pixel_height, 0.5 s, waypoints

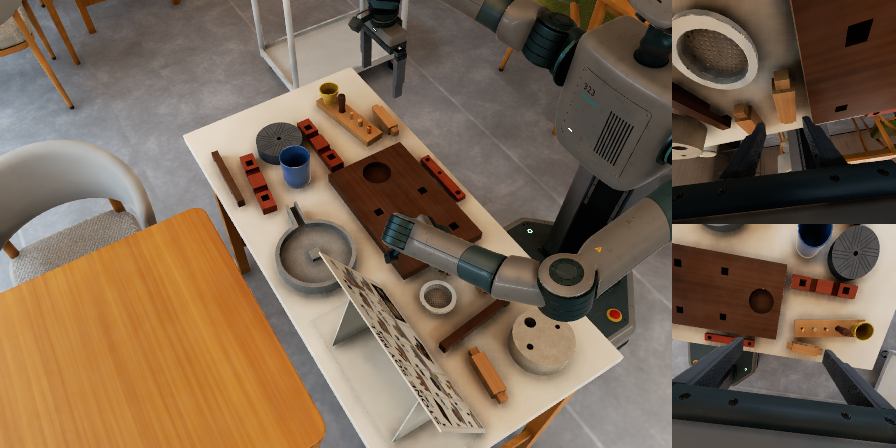R 78 980 1181, 0 100 0, -52 0 86, 128. L 266 1190 776, 65 72 25, -36 0 93, 60. Base. Camera 1258, -3 81 59, 100 4 0

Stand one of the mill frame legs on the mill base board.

L476261096500496501489
